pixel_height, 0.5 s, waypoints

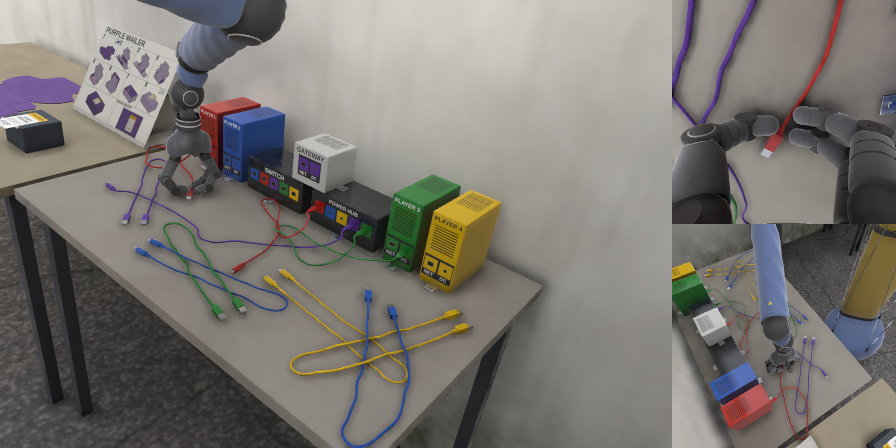R -308 673 1270, 0 100 0, 81 0 59, 13, tips 0 -17 156, 15 20 156, -15 17 158. Base. Camera 673, 5 50 87, 99 -11 0

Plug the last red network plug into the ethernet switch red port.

R187193000499499500501t500502503i500505505m500499503 B500500500
